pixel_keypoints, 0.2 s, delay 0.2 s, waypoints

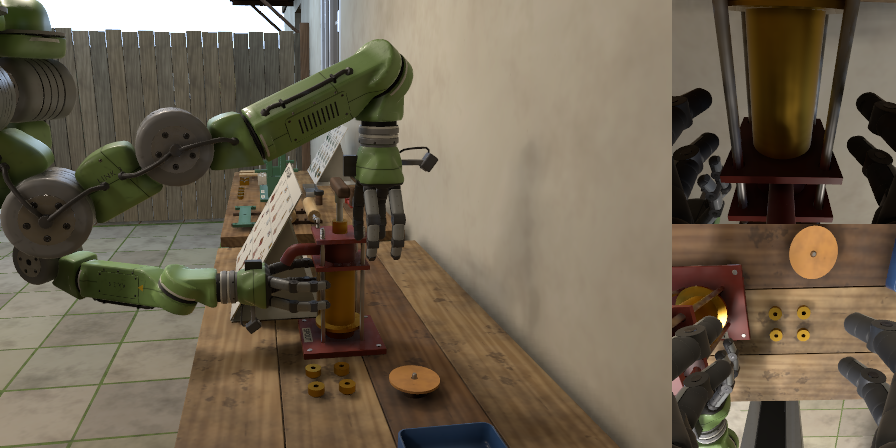R 63 26 861, 0 97 25, 14 25 -96, 86, tips 18 -51 146, 18 51 146, -18 50 146, -18 -50 146. L -32 109 1027, 99 -3 14, -14 -25 96, 102, tips 18 59 146, 18 -59 146, -18 -59 146, -18 59 146. Base. Camera 482, 0 -97 -25

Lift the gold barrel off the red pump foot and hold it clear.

R542409500533510502547539497t500500500i500500500m500500500r500500500 L432590504492568506502604501t500499500i500500500m500500500r500500500 B500500500
